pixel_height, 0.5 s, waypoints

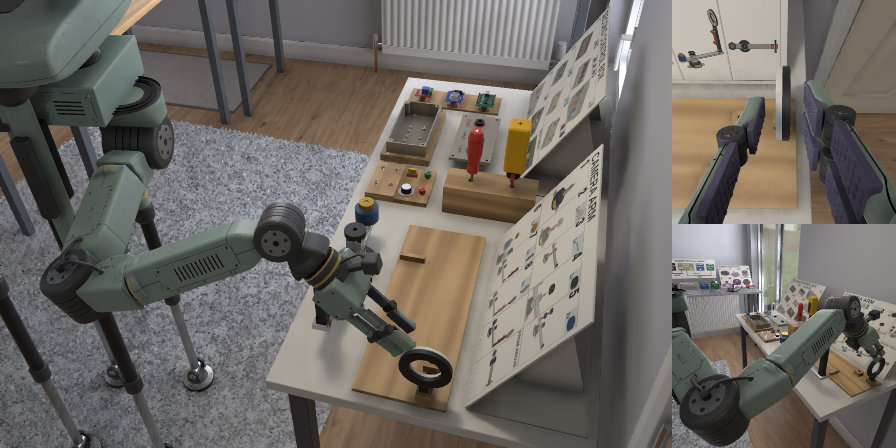R 56 821 680, 70 68 -22, -30 0 -95, 30. Base. Camera 975, -3 66 75, 100 5 0

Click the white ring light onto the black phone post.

R425353117500500500500 B500500500
